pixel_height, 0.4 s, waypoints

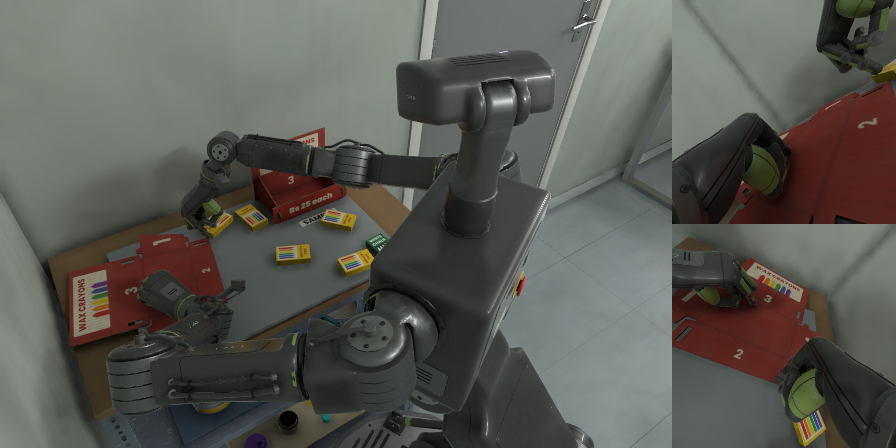R -309 850 903, 19 98 -12, -96 15 -24, 0, tips 21 44 80, 18 48 125, 6 43 75, -10 41 66, -22 39 59. L -398 882 745, -56 73 39, 60 68 -43, 0, tips 21 -44 80, 16 -55 126, 6 -44 74, -10 -40 66, -22 -38 60. Base. Camera 902, 0 67 74, 100 0 0

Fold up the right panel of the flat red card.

R207233052500500500500t501500501i500500500m500500500r500500500l500499500 L171297015499500500500t500500500i502511497m500500500r500501501l500500500 B501500499
